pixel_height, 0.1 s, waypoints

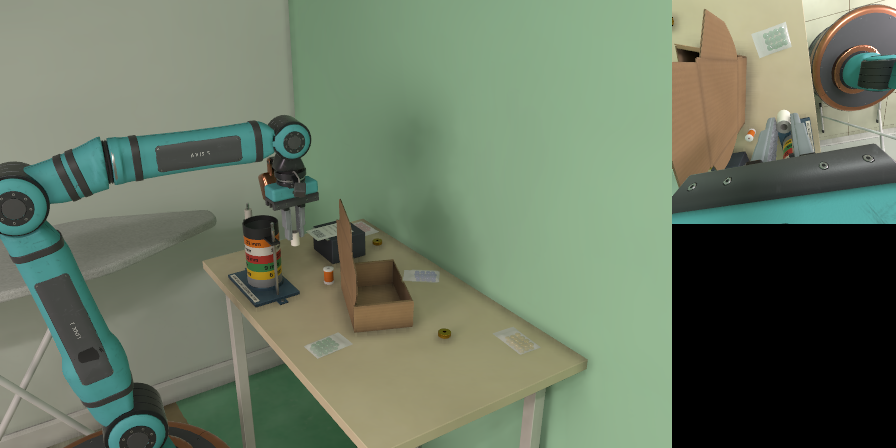R -115 632 1383, 1 100 -1, -86 0 -50, 19. Camera 870, -1 41 91, 100 3 0

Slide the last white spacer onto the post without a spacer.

R280209268502502501493
